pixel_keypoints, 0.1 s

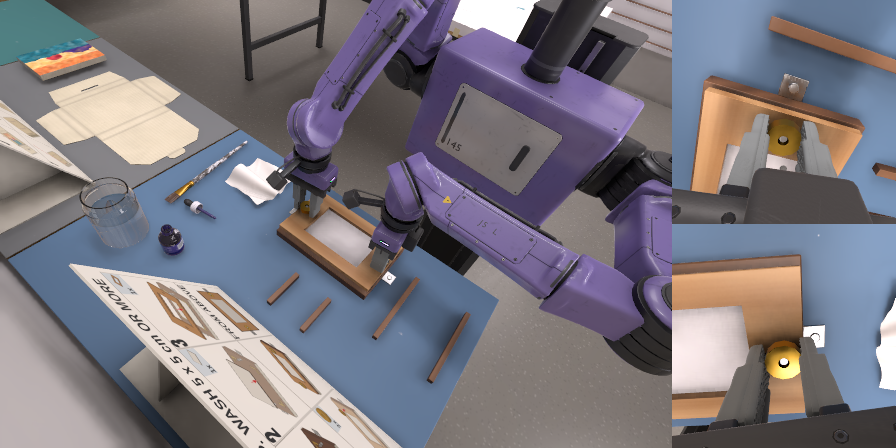R -61 -39 750, -13 62 78, -85 -47 23, 28. L 91 68 693, -13 62 78, -50 63 -59, 27. Base. Camera 1395, 13 -61 -78

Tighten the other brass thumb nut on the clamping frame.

R475408499475474504467468495 L561493498541559503549540495 B500500500
